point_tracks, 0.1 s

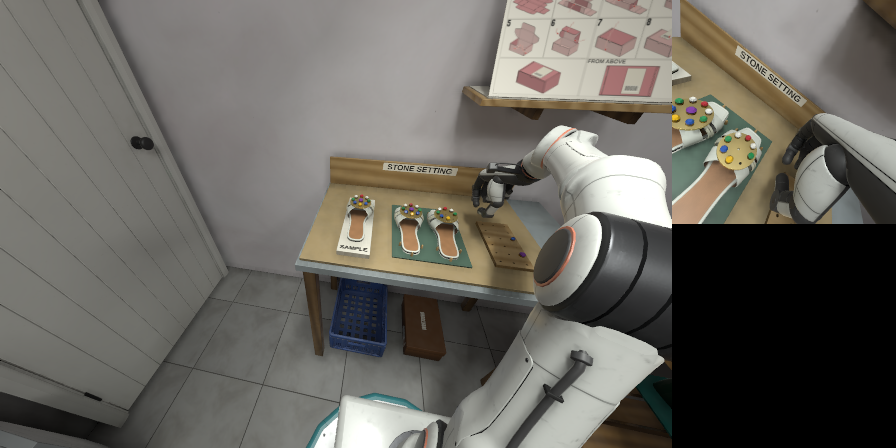R 471 -45 742, -1 77 64, 13 -64 76, 7, tips 24 46 155, 25 87 157, 9 62 105, -14 58 92, -30 56 84. Base. Camera 1364, 0 -77 -64
0: (494.2, 176.9, 0.665)
1: (478.7, 211.8, 0.732)
2: (475.8, 207.1, 0.752)
3: (0.024, 0.046, 0.155)
4: (0.025, 0.087, 0.157)
5: (0.009, 0.062, 0.105)
6: (-0.014, 0.058, 0.092)
7: (-0.030, 0.056, 0.084)
base: (0.000, 0.000, 0.000)

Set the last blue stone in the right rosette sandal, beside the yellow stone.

0: (512.1, 182.2, 0.654)
1: (494.6, 217.2, 0.721)
2: (492.6, 212.6, 0.740)
6: (-0.014, 0.057, 0.094)
